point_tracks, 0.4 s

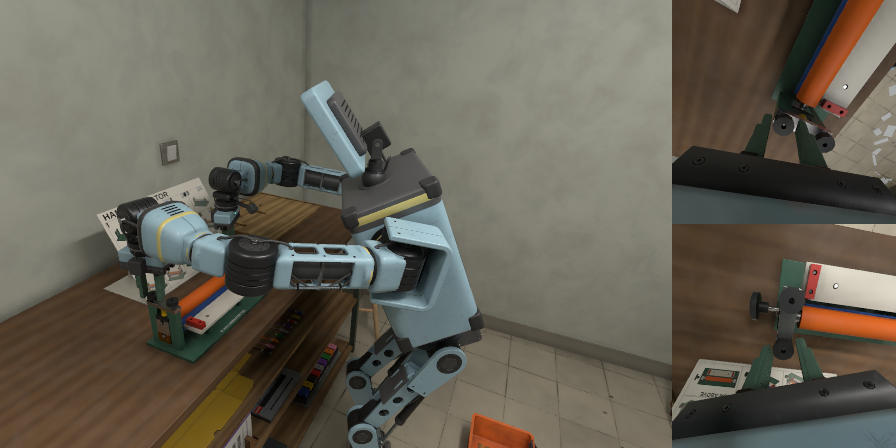R -333 63 1188, -6 91 40, -3 40 -91, 33. L -449 170 932, -6 91 40, 98 13 -14, 34. Base. Camera 719, 5 -91 -41
0: (225.9, 207.4, 1.139)
1: (230.4, 239.4, 1.212)
2: (225.5, 247.2, 1.163)
10: (144.5, 249.0, 0.884)
11: (161.6, 294.2, 0.929)
12: (141.4, 290.9, 0.936)
base: (0.000, 0.000, 0.000)

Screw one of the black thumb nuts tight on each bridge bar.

0: (226.0, 207.5, 1.138)
1: (228.7, 241.8, 1.196)
2: (227.4, 244.8, 1.178)
10: (144.4, 249.2, 0.884)
11: (155.4, 293.0, 0.932)
12: (147.4, 292.2, 0.933)
